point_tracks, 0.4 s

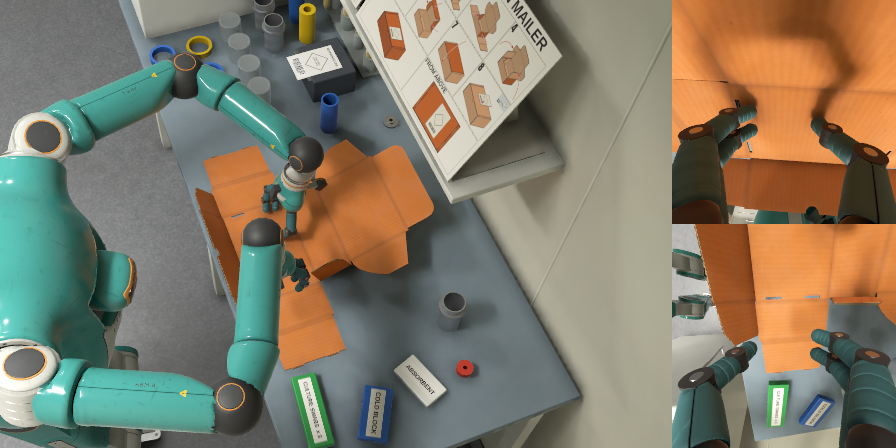R -112 128 1734, 6 44 90, 92 -38 13, 59, tips 0 -39 145, 12 38 147, -12 38 147. L -129 -7 1933, -30 55 78, 35 82 -45, 60, tips 0 39 146, 12 -38 147, -12 -38 146. Base. Camera 1662, 4 -53 -85
0: (270.0, 263.8, 1.627)
1: (258.9, 296.1, 1.729)
2: (296.4, 280.4, 1.739)
3: (0.000, -0.039, 0.145)
4: (0.012, 0.038, 0.147)
5: (-0.012, 0.038, 0.147)
10: (290.0, 187.6, 1.840)
11: (281.9, 234.7, 1.916)
12: (270.2, 204.9, 1.951)
13: (0.000, 0.039, 0.146)
14: (0.012, -0.038, 0.147)
15: (-0.012, -0.038, 0.146)
base: (0.000, 0.000, 0.000)

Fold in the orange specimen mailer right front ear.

0: (255.7, 299.1, 1.611)
1: (249.9, 324.0, 1.722)
2: (287.1, 306.5, 1.725)
4: (0.012, 0.037, 0.147)
10: (290.0, 191.0, 1.850)
11: (281.2, 237.6, 1.926)
12: (269.8, 207.6, 1.962)
13: (0.000, 0.041, 0.147)
14: (0.012, -0.034, 0.148)
15: (-0.012, -0.037, 0.146)
